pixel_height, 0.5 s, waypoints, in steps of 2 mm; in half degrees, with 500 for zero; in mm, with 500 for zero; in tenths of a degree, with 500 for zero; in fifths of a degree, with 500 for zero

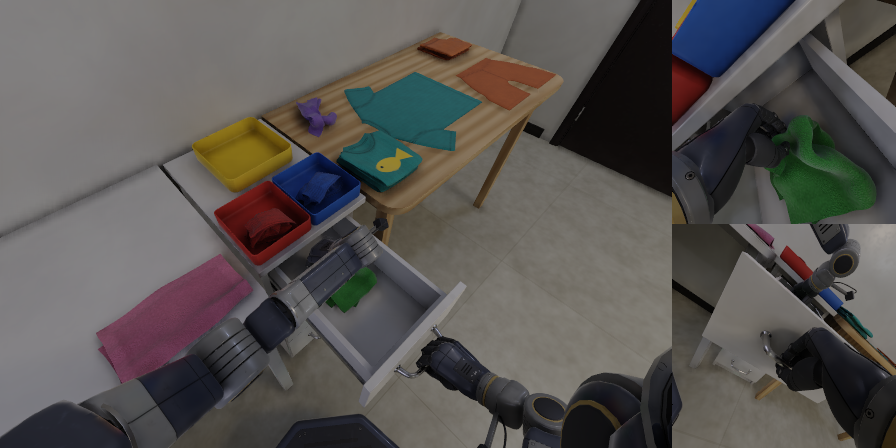R 192 728 183, -26 93 27, -63 -38 68, 0, tips 16 46 122, 20 54 125, 4 44 122, -12 51 121, -28 62 109. L -11 726 424, 6 100 -6, 71 -9 -70, 6, tips 14 -47 121, 21 -68 124, 4 -70 125, -12 -66 122, -28 -67 110. Base. Head -6 52. Camera 1370, 0 78 62, 100 0 0

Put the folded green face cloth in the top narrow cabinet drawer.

R425366322500501500501t506527485i500480491m501495496r501496498l500496499 L329267320500500500494t505477487i499515496m500509497r500500500l500500500 B500500500
